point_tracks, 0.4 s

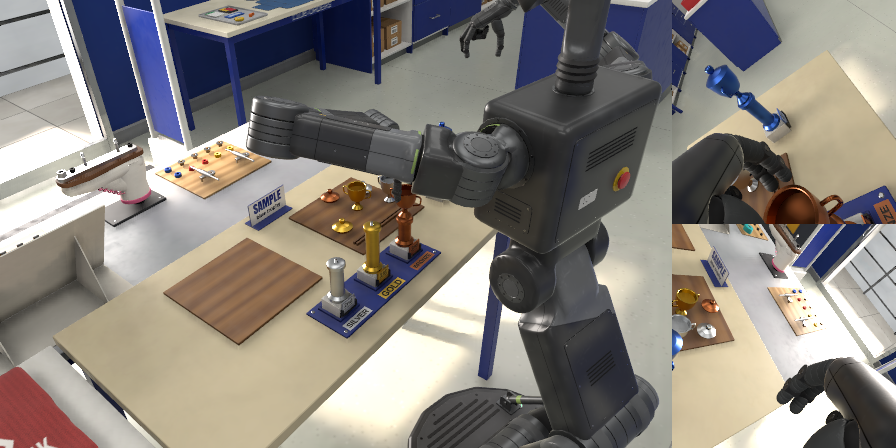R 412 -484 1603, 5 81 58, -99 -4 14, 69, tips 15 5 124, 23 89 126, 7 88 126, -10 40 66, -21 39 60. L 168 -84 1365, 6 82 57, -55 50 -67, 65, tips 15 -7 124, 23 -87 126, 6 -87 125, -10 -41 66, -21 -39 59. Base. Camera 926, -6 -82 -58
0: (485.6, 7.1, 1.533)
1: (497.7, 51.0, 1.596)
2: (465.2, 51.2, 1.609)
3: (0.015, 0.005, 0.124)
4: (0.023, 0.089, 0.126)
5: (0.007, 0.088, 0.126)
6: (-0.010, 0.040, 0.066)
7: (-0.021, 0.039, 0.060)
10: (405.7, 142.7, 1.297)
11: (396.5, 196.1, 1.337)
12: (413.0, 179.9, 1.394)
13: (0.015, -0.007, 0.124)
14: (0.023, -0.087, 0.126)
15: (0.006, -0.087, 0.125)
16: (-0.010, -0.041, 0.066)
17: (-0.021, -0.039, 0.059)
base: (0.000, 0.000, 0.000)

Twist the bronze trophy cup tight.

0: (485.4, 7.0, 1.533)
1: (497.5, 50.9, 1.596)
2: (465.0, 51.2, 1.609)
3: (0.015, 0.004, 0.124)
4: (0.024, 0.089, 0.126)
5: (0.007, 0.088, 0.125)
10: (404.9, 146.6, 1.302)
11: (400.4, 196.7, 1.352)
12: (408.3, 185.5, 1.391)
13: (0.015, -0.022, 0.125)
14: (0.023, -0.073, 0.126)
15: (0.006, -0.070, 0.125)
16: (-0.010, -0.041, 0.067)
